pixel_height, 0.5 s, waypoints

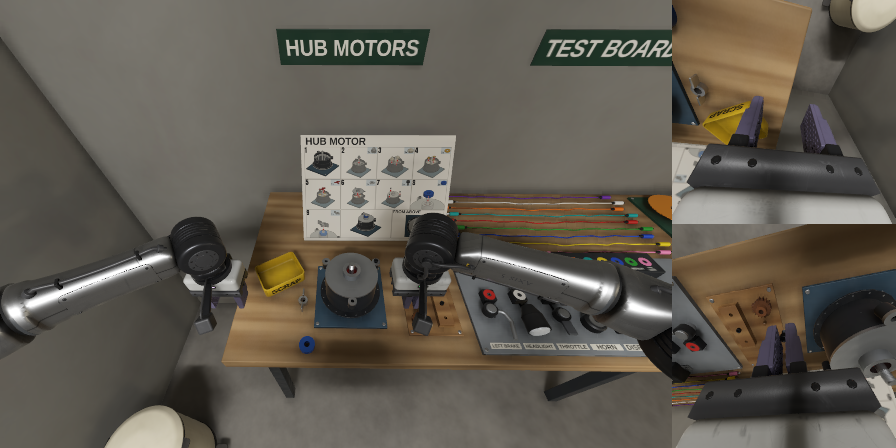R 153 497 271, 0 100 0, -100 0 1, 8. L -228 513 280, 0 100 0, -100 0 1, 48. Base. Head 0 46. Camera 612, 0 72 70, 100 0 0

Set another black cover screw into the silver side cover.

R357291136500500500492 L228296099 B500500500
